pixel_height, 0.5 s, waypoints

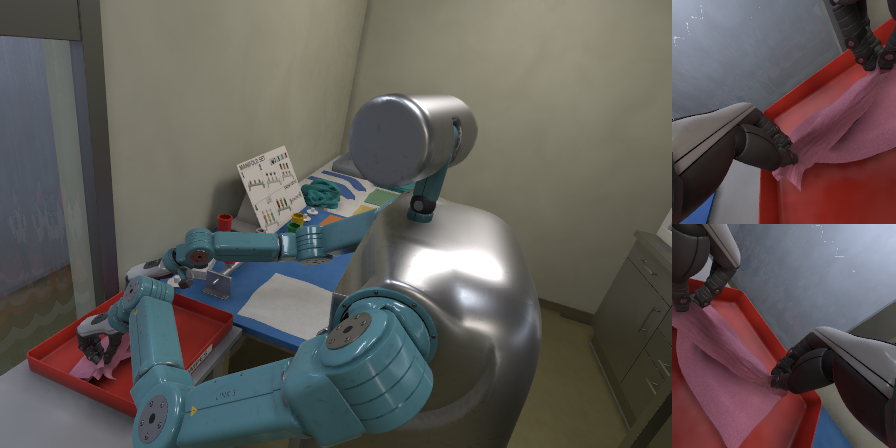R -378 659 791, -18 98 -1, -98 -18 -7, 0, tips 14 39 125, 22 50 125, 4 49 127. L -380 676 627, -3 100 0, 100 3 -5, 0, tips 16 -38 125, 21 -52 126, 9 -52 126. Base. Camera 724, 7 41 91, 98 -17 0

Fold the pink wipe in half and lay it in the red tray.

R138302065t506536482i497479489m500487492 L097349064500500500500t504463482i498524488m497513493 B500500500
